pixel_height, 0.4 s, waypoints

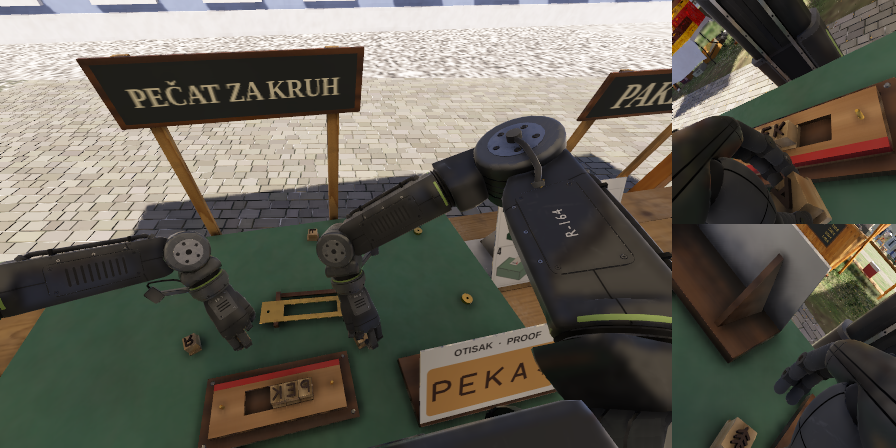R 59 524 197, 0 100 0, 44 0 -90, 45, tips 12 11 104, 20 69 105, 5 69 105, -8 34 55, -18 33 50. L -196 509 174, 0 100 1, -69 0 73, 23, tips 13 -21 104, 20 -57 105, 5 -57 105, -9 -35 47, -18 -35 43. Base. Camera 612, 0 73 69, 100 0 0

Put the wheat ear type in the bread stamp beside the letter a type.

R363325088500500500501t500500500i500500500m500500500r500500500l500500500 L253376097499555500485t501483495i499509497m500508497r500500500l500500500 B500500500
